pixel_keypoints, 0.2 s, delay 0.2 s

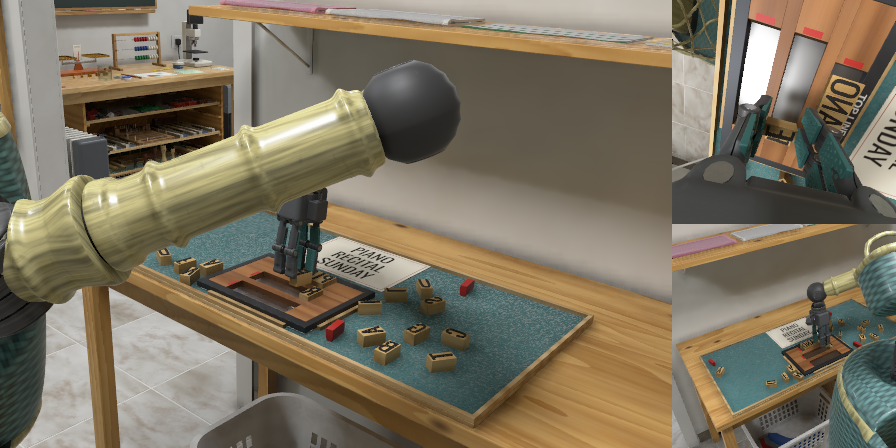R -75 74 1345, -11 96 24, 63 -11 77, 41. Camera 601, 4 -94 -34

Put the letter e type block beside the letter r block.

R467478504451573507469567501
